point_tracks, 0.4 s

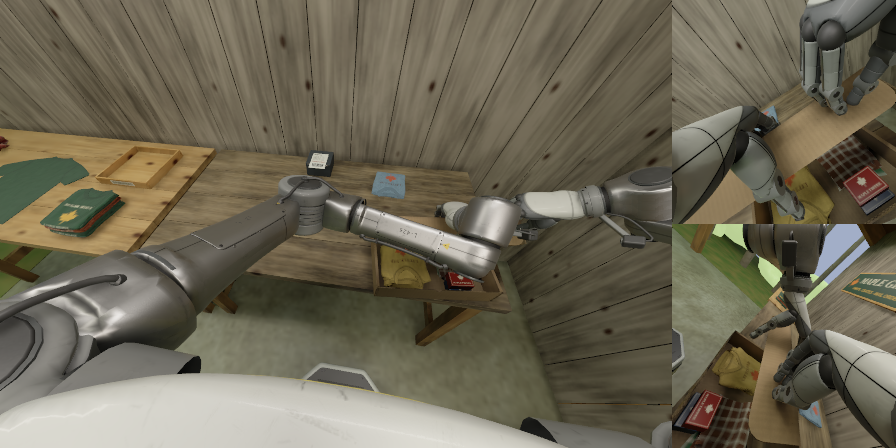R 427 13 574, -17 44 88, -95 -31 -3, 6, tips 16 38 135, 25 60 136, 7 61 136, -11 61 131. L 312 32 610, 10 60 79, -12 80 -59, 104, tips 9 8 133, 26 -113 135, 6 -112 135, -11 -112 131. Base. Head 9 52. Camera 734, 0 -62 -78
0: (549.4, 204.0, 0.468)
1: (506.6, 229.6, 0.574)
2: (497.2, 226.5, 0.573)
3: (0.016, 0.038, 0.135)
4: (0.025, 0.060, 0.136)
5: (0.007, 0.061, 0.136)
6: (-0.011, 0.061, 0.131)
10: (465.9, 205.3, 0.515)
11: (454.1, 254.6, 0.573)
12: (445.9, 216.8, 0.646)
13: (0.009, 0.008, 0.133)
14: (0.026, -0.113, 0.135)
15: (0.006, -0.112, 0.135)
16: (-0.011, -0.112, 0.131)
base: (0.000, 0.000, 0.000)
head: (0.150, 0.900)

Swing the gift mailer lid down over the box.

0: (552.1, 201.4, 0.463)
1: (508.7, 228.0, 0.569)
2: (499.1, 224.8, 0.569)
3: (0.016, 0.039, 0.135)
5: (0.007, 0.063, 0.137)
6: (-0.011, 0.060, 0.131)
10: (466.0, 205.3, 0.517)
11: (454.1, 253.9, 0.576)
12: (446.3, 217.7, 0.647)
13: (0.009, 0.009, 0.134)
14: (0.025, -0.109, 0.136)
15: (0.008, -0.107, 0.136)
16: (-0.011, -0.111, 0.131)
